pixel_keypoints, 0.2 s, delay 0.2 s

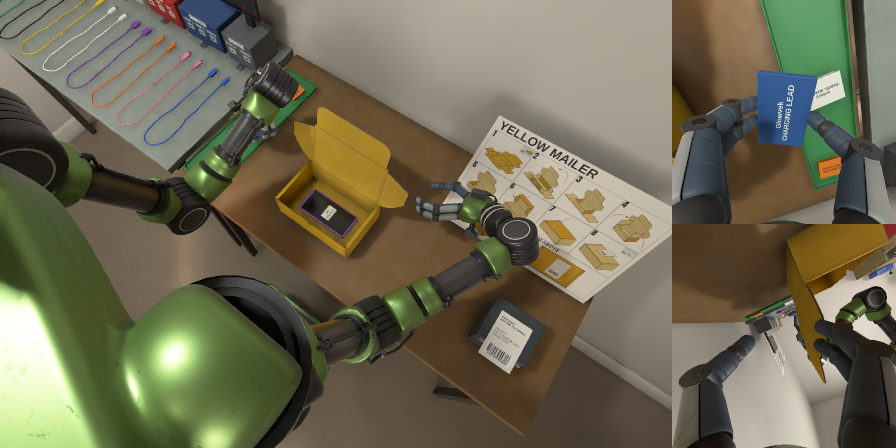R 222 -71 903, -81 -29 51, -58 57 -59, 65, tips 0 -42 145, 12 41 147, -12 41 146. L -208 -271 1026, -20 39 90, -50 -83 25, 50, tips 0 33 145, 12 -34 147, -12 -34 146. Base. Camera 1757, -2 -38 -93

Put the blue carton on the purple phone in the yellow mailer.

R641475500599440502582470497t500500500i500500500m500501500 L442358441441382452440411450t500487497i500512498m500511498 B500500500
